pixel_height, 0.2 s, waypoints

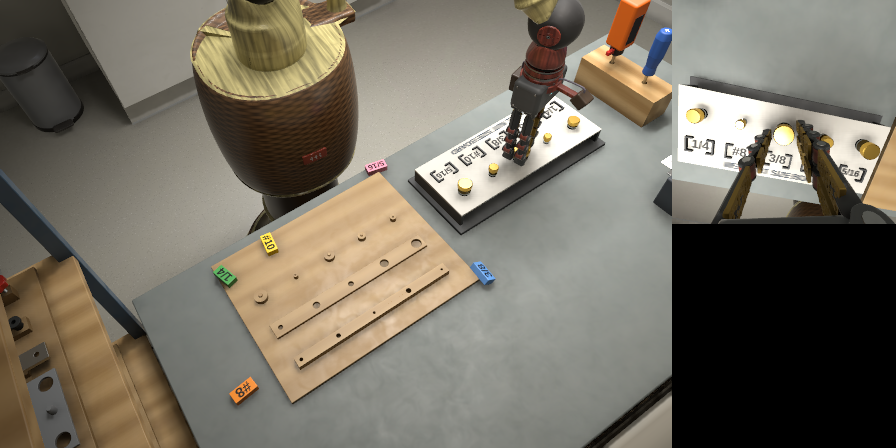R 291 811 741, 0 100 0, -68 0 -73, 40. Base. Camera 891, -8 81 58, 100 9 0

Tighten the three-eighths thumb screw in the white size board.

R522145078500500500460 B500500500
